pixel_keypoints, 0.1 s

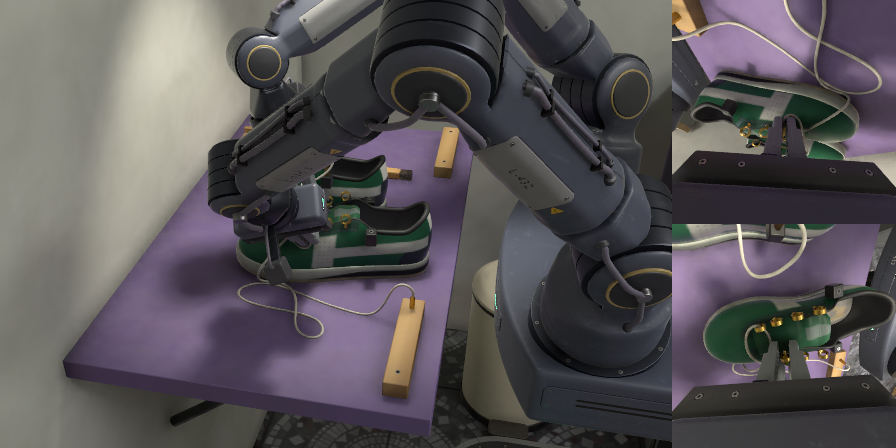R -38 -15 1059, 27 86 44, 95 -17 -25, 13. L -38 16 1033, 29 29 91, -95 17 25, 5. Base. Camera 645, 0 -84 -54

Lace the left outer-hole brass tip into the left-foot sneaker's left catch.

R445365496460485500483479500 L438477500464516500477513502 B500500500
